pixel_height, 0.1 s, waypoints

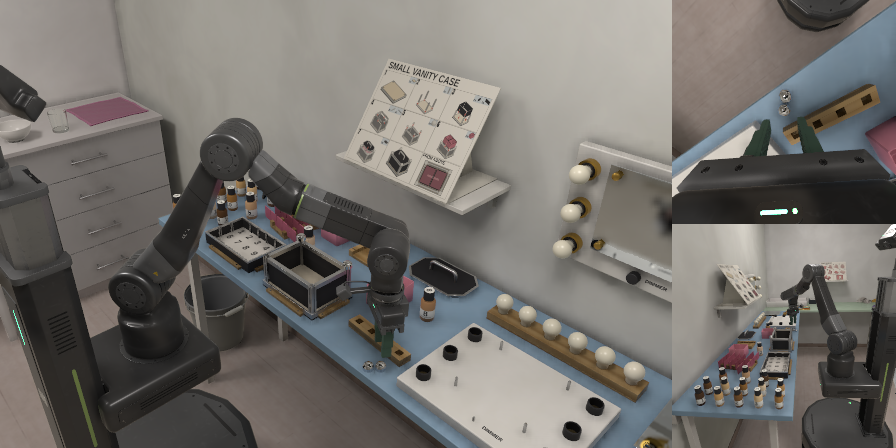R 100 839 947, -1 100 0, -22 -1 98, 38. Base. Camera 908, 0 50 87, 100 0 0

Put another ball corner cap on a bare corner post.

R382345063500500500500 B500500500
